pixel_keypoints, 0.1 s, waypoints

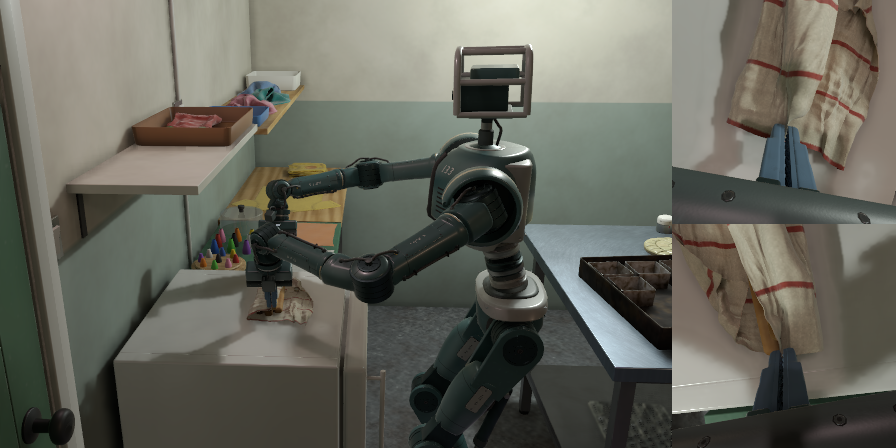R -171 109 1925, -2 100 1, -100 -1 -4, 2. L -163 197 1670, 0 78 62, 100 -1 2, 2. Base. Camera 773, 0 -95 -32

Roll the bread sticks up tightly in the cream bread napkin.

R442495501447556501436556501 L434566502443618501431619501 B500500500
